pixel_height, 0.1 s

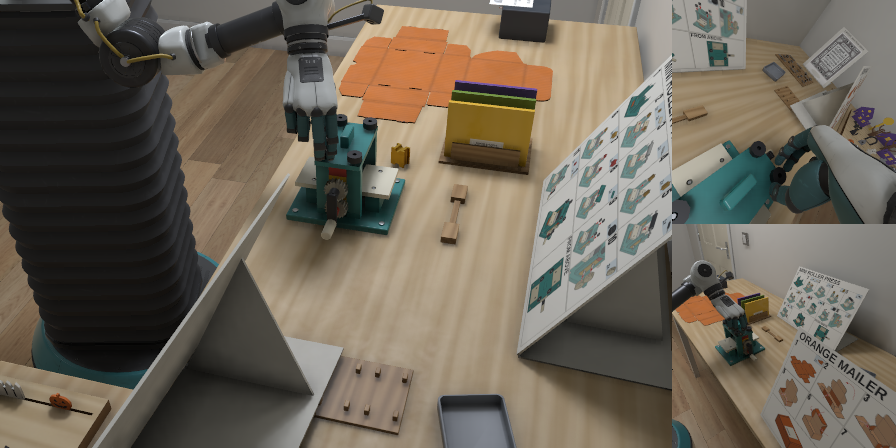R -27 581 950, 1 100 1, 9 1 -100, 22, tips 15 28 125, 24 65 126, 6 65 126, -10 40 66, -21 39 59. Base. Camera 720, -1 61 79, 100 1 0

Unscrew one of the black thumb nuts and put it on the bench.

R323145138499548501481t500506500i500493500m500495500r500500500l500500500 B500500500
